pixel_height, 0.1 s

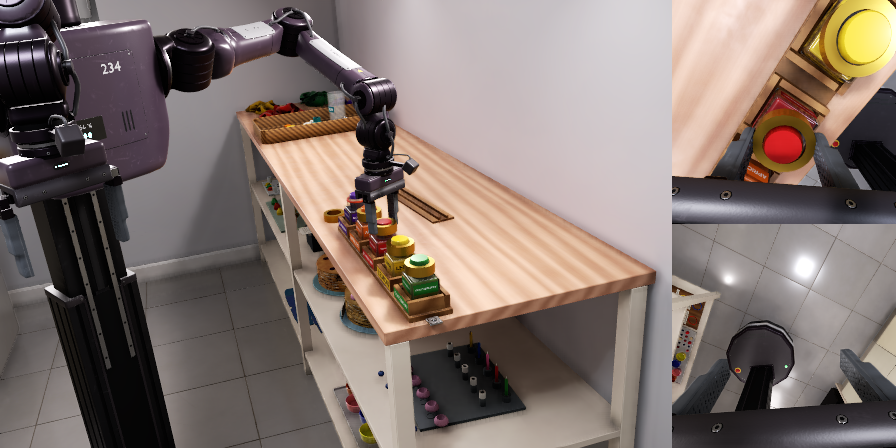R -342 279 714, 0 100 0, -70 0 -71, 110. L 53 536 1345, 0 100 -1, -73 0 -69, 56. Base. Camera 639, -4 36 93, 100 10 0

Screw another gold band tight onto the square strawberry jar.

R075246360 L382224101501553499490 B500500500
